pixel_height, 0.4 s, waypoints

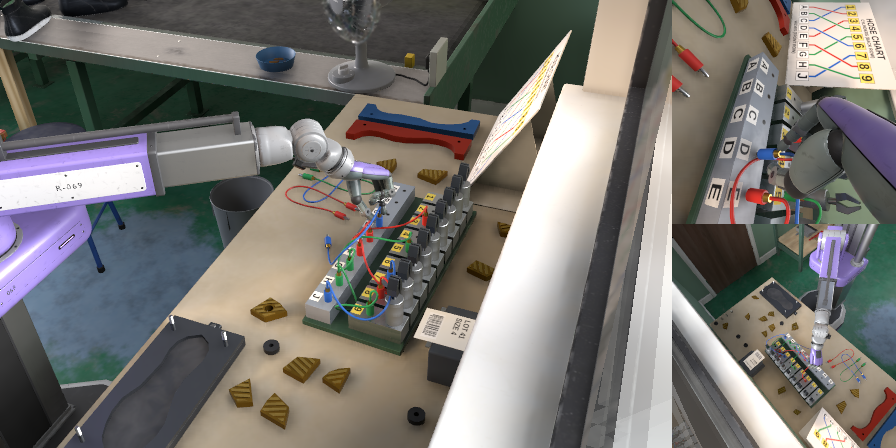R 48 874 1170, 28 91 -32, 76 0 65, 5, tips 15 30 122, 16 63 122, 6 36 87, -9 32 79, -18 32 70. Base. Camera 962, -3 61 79, 100 4 0

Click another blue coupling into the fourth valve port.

R377212086500500500496t500506500i499503501m500500500r500500500l500500500 B500500500
